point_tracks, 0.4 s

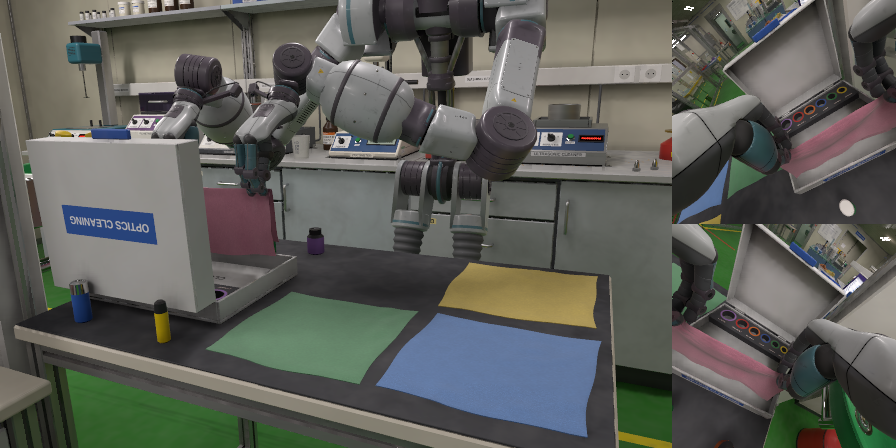R -331 -91 1150, 2 97 25, -43 23 -87, 0, tips 22 50 152, 29 69 154, 6 68 153. L -153 -75 1069, 2 97 25, 43 -23 87, 0, tips 22 -53 151, 30 -70 154, 6 -68 153. Base. Camera 377, -3 -97 -25
0: (174.0, 123.1, 1.121)
1: (182.6, 179.6, 1.159)
2: (176.2, 181.1, 1.141)
3: (0.022, 0.050, 0.152)
4: (0.029, 0.069, 0.154)
5: (0.006, 0.068, 0.153)
10: (254.3, 123.3, 1.039)
11: (260.5, 184.1, 1.078)
12: (254.9, 185.8, 1.060)
13: (0.022, -0.053, 0.151)
14: (0.030, -0.070, 0.154)
15: (0.006, -0.068, 0.153)
base: (0.000, 0.000, 0.000)

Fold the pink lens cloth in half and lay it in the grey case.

0: (176.3, 136.4, 1.131)
1: (184.8, 192.0, 1.169)
2: (178.5, 193.7, 1.151)
3: (0.025, 0.070, 0.143)
4: (0.029, 0.054, 0.148)
5: (0.006, 0.063, 0.151)
10: (256.5, 137.6, 1.050)
11: (262.5, 197.3, 1.088)
12: (257.0, 199.2, 1.071)
13: (0.024, -0.070, 0.144)
14: (0.029, -0.055, 0.148)
15: (0.006, -0.064, 0.151)
